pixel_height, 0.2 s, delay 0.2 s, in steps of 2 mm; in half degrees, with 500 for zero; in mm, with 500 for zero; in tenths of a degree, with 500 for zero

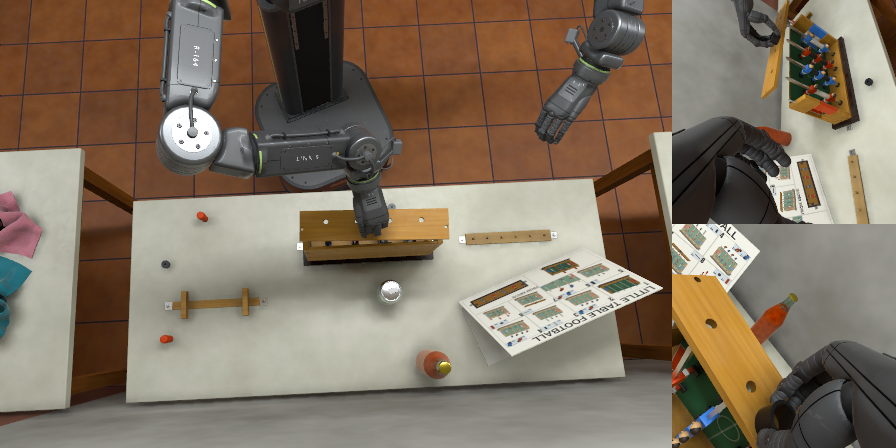R 78 1018 237, 1 100 0, 31 0 -95, 21, tips 13 21 104, 18 53 105, 3 55 105, -10 48 102, -23 73 92. L 442 956 415, 21 94 -27, 78 0 62, 50, tips 13 -8 105, 18 -71 105, 3 -71 105, -11 -71 102, -23 -73 92. Base. Camera 1946, 0 98 21, 100 0 0

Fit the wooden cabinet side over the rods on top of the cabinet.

R374216462498498503485t500521493i499486495m501490496r500500500l500500500 L553123495500500500501t500501500i500500500m501500500l500500500 B500500500
